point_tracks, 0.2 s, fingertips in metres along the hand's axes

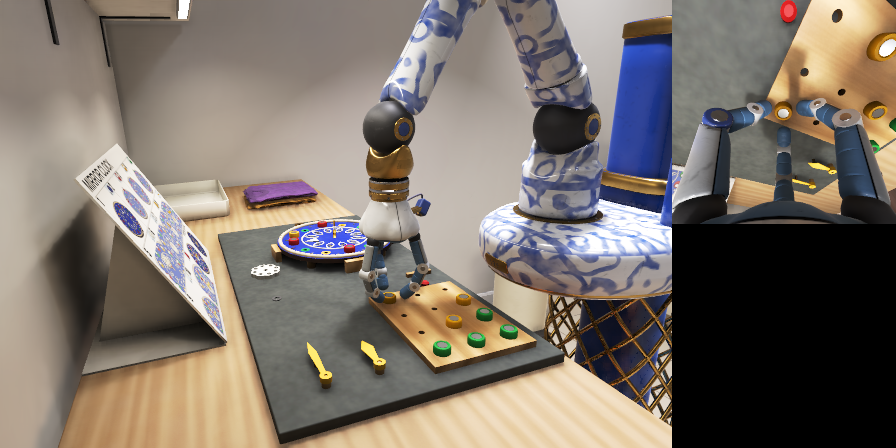R 84 103 704, 4 96 29, 27 27 -92, 33, tips 0 -24 146, 21 13 147, -21 12 146. Base. Camera 1176, -4 -95 -29
0: (387.9, 215.1, 0.669)
1: (381.9, 281.0, 0.728)
2: (394.5, 294.5, 0.679)
3 thumb: (0.000, -0.024, 0.146)
4 index: (0.021, 0.013, 0.147)
5 middle: (-0.021, 0.012, 0.146)
base: (0.000, 0.000, 0.000)

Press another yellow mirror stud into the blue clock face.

0: (388.3, 219.7, 0.672)
1: (383.1, 286.0, 0.728)
2: (393.8, 297.6, 0.686)
3 thumb: (0.000, -0.020, 0.146)
4 index: (0.017, 0.010, 0.147)
5 middle: (-0.017, 0.010, 0.146)
